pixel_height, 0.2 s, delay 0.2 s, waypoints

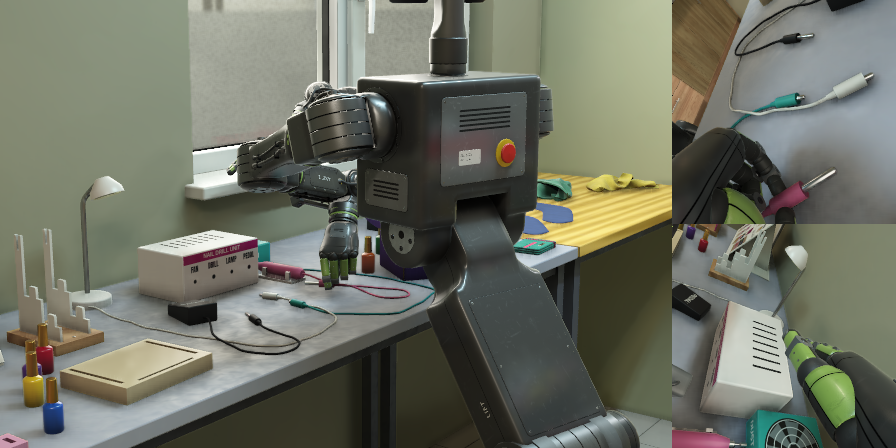R -131 379 2299, -7 98 -18, -86 -15 -48, 28, tips 55 104 75, 26 141 101, 5 154 102, -17 145 97, -40 124 85. L -12 567 2108, 0 100 0, 17 0 99, 2, tips 17 -34 105, 18 -59 107, 7 -44 66, -10 -40 58, -21 -40 53. Base. Camera 573, 0 20 98, 100 0 0

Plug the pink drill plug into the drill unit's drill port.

R258209145500500500499i500503496m500500500r500500500l500501499 L307276041506520497498t500494497i501507497m500499497r500499498l500499499 B500500500
